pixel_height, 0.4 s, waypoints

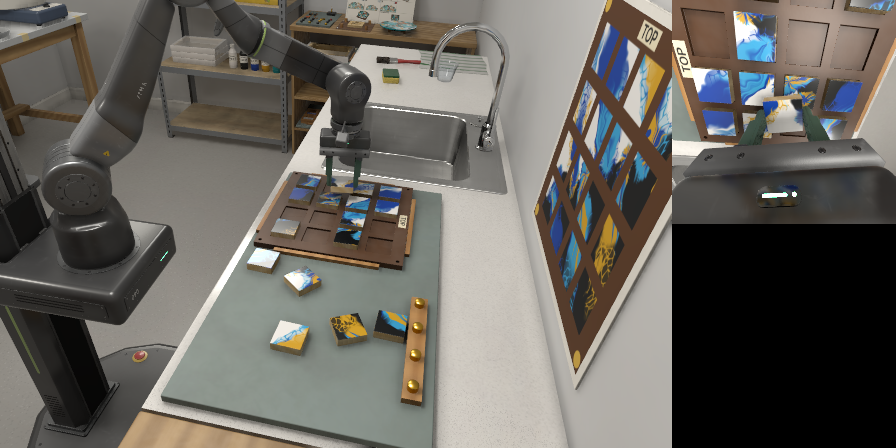R 42 562 969, -1 100 0, -100 -1 3, 51. Base. Camera 642, 3 58 82, 100 -5 0

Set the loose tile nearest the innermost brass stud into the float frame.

R336174067500519500489 B500500500
